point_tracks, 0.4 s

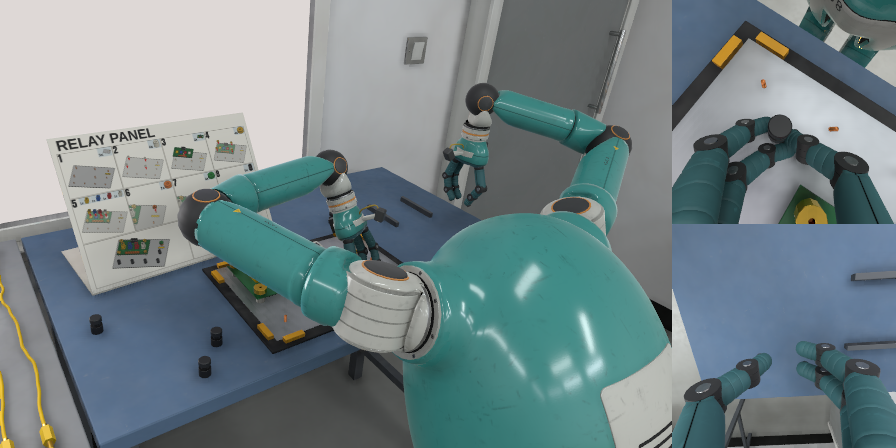R 301 -65 1283, -9 89 46, -57 -42 71, 24, tips 0 -21 145, 12 20 146, -12 20 146. L 65 103 1123, 33 92 22, -41 34 -85, 0, tips 0 8 144, 12 -18 148, -12 5 140. Base. Camera 623, 8 -89 -46
0: (470.9, 148.2, 1.229)
1: (467.7, 199.4, 1.268)
2: (454.1, 192.4, 1.299)
3: (0.000, -0.021, 0.145)
4: (0.012, 0.020, 0.146)
5: (-0.012, 0.020, 0.146)
10: (347.5, 219.4, 1.097)
11: (364.4, 274.3, 1.114)
12: (367.8, 270.2, 1.131)
13: (0.000, 0.008, 0.144)
14: (0.012, -0.018, 0.148)
15: (-0.012, 0.005, 0.140)
base: (0.000, 0.000, 0.000)

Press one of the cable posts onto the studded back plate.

0: (470.8, 148.3, 1.229)
1: (467.6, 199.4, 1.268)
2: (454.1, 192.4, 1.299)
13: (0.000, -0.009, 0.134)
14: (0.012, 0.011, 0.135)
15: (-0.012, 0.007, 0.139)
